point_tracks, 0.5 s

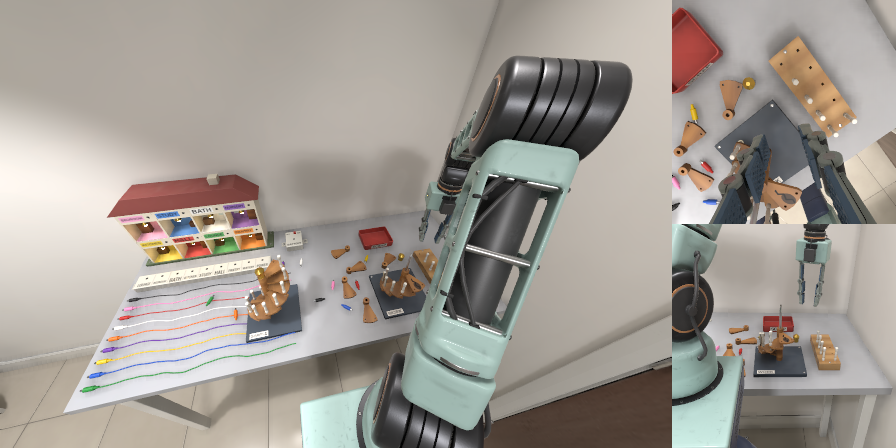R 308 38 731, 0 75 66, 98 13 -14, 36. Base. Camera 729, 0 -74 -67
0: (441.0, 205.1, 0.652)
1: (420.4, 233.4, 0.735)
2: (438.4, 235.7, 0.727)
base: (0.000, 0.000, 0.000)

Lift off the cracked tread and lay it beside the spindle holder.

0: (428.3, 207.8, 0.571)
1: (406.8, 239.6, 0.654)
2: (426.8, 241.6, 0.648)
